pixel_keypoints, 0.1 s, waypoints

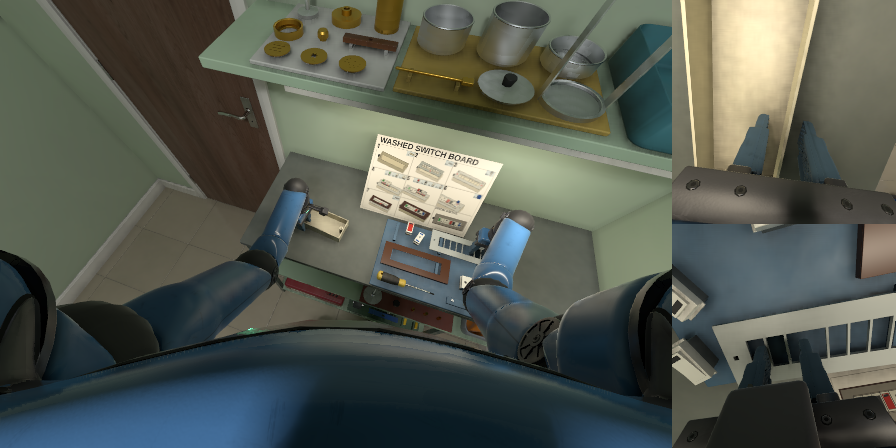R 518 99 937, -2 46 89, -94 -30 13, 34. L -123 -2 1002, 1 47 88, -45 79 -42, 34. Base. Camera 1751, 0 -47 -88

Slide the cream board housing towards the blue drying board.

R661520499648543499633536499 L464473499464506500471490500 B500501500
